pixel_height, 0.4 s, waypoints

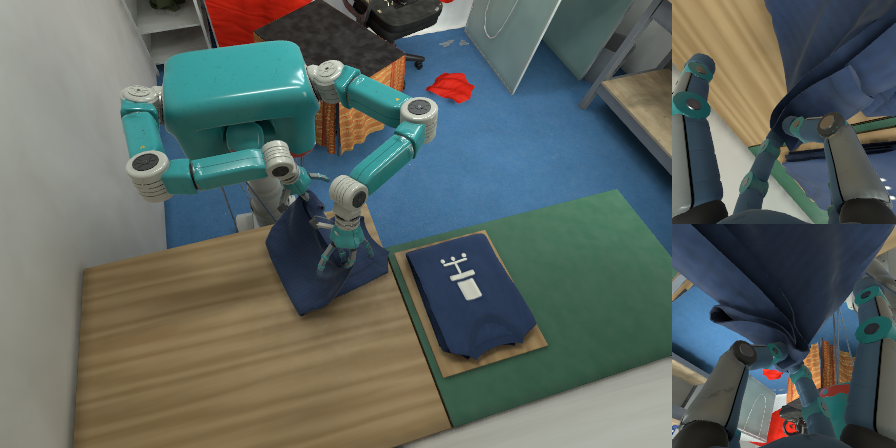R -89 912 635, 24 95 20, -46 -7 88, 0, tips 0 -4 121, 75 0 122, 0 7 125, -76 0 122. L 27 912 414, -1 92 -40, -45 35 82, 0, tips 0 8 120, 75 0 122, 0 -5 124, -75 0 122. Base. Camera 1132, 0 86 50, 100 0 0

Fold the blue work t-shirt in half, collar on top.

R295189253502500498500t500527476i500500500m500458451r500500500 L336260253500500497500t500475479i500500500m500541451r500500500 B500500500
